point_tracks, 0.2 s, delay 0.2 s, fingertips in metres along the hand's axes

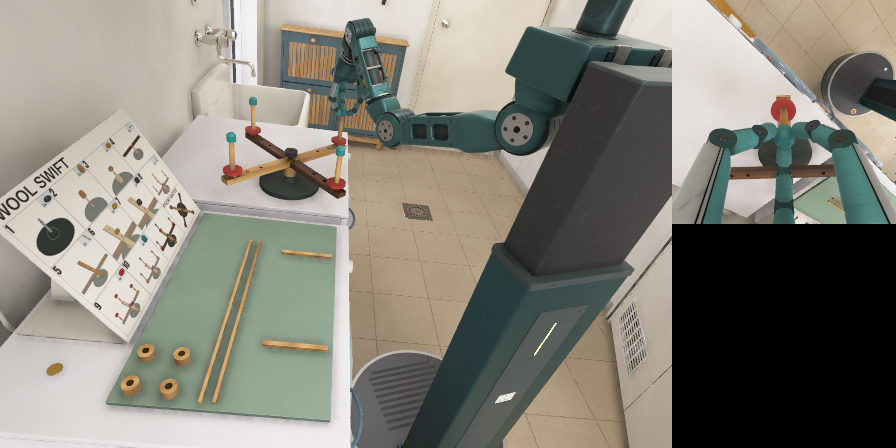R 23 -352 1206, -11 81 58, 21 59 -78, 22, tips 0 -19 152, 17 10 152, -17 10 152. Base. Camera 621, 12 -80 -58
0: (347.3, 68.8, 1.137)
1: (340.9, 106.7, 1.223)
2: (343.9, 111.5, 1.190)
3 thumb: (0.000, -0.019, 0.152)
4 index: (0.017, 0.010, 0.152)
5 middle: (-0.017, 0.010, 0.152)
base: (0.000, 0.000, 0.000)

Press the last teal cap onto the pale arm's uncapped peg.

0: (347.0, 68.6, 1.136)
1: (340.5, 106.1, 1.224)
2: (343.8, 111.6, 1.187)
3 thumb: (0.000, -0.022, 0.151)
4 index: (0.019, 0.011, 0.152)
5 middle: (-0.019, 0.011, 0.151)
base: (0.000, 0.000, 0.001)
